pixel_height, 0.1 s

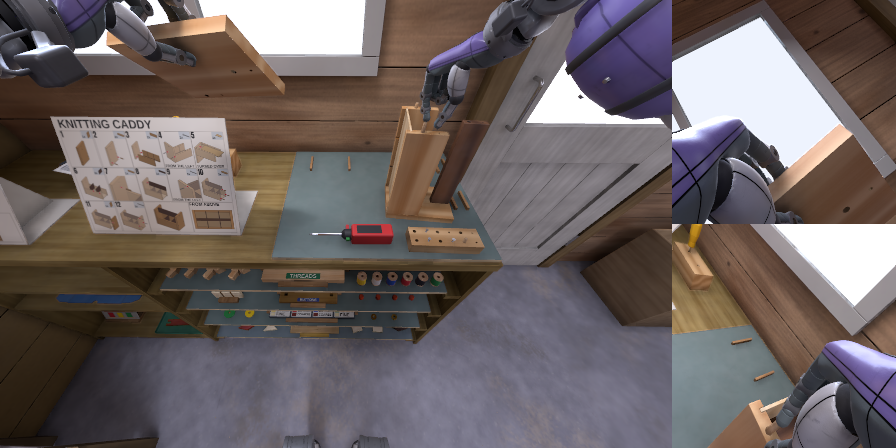R 189 193 441, 0 100 2, -49 -2 87, 6, tips 16 32 124, 15 62 125, 7 43 74, -10 40 66. L -198 67 373, 21 64 74, -18 76 -62, 12, tips 15 -33 125, 23 -61 125, 3 -59 124, -11 -43 56. Base. Head 1 49. Camera 502, 0 75 66, 100 0 0

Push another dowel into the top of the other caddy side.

R430125292499500499501t500500500i500500500m500500499r500500500 L185043435500500500488t503463482i498514495m501515492r500500500 B500500500
